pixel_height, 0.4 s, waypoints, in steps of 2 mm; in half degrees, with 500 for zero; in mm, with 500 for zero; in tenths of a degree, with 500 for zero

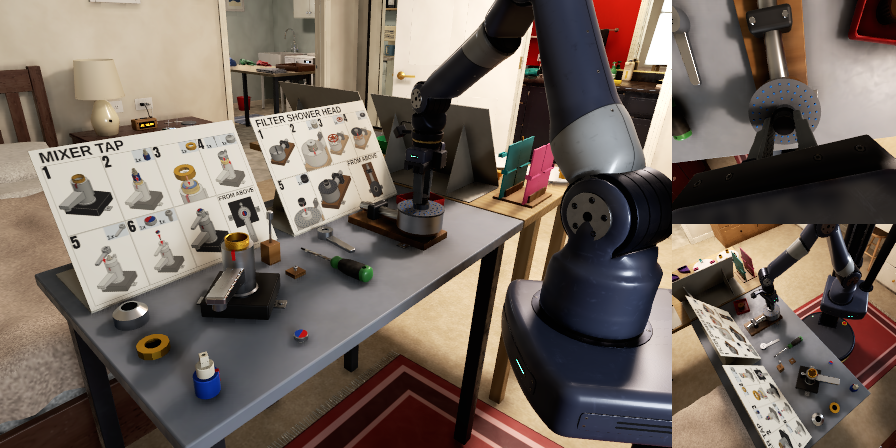R 203 363 999, -1 100 0, 58 0 81, 29. Base. Camera 1271, 0 40 92, 100 -1 0

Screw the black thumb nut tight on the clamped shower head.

R421195454500500500510 B500500500
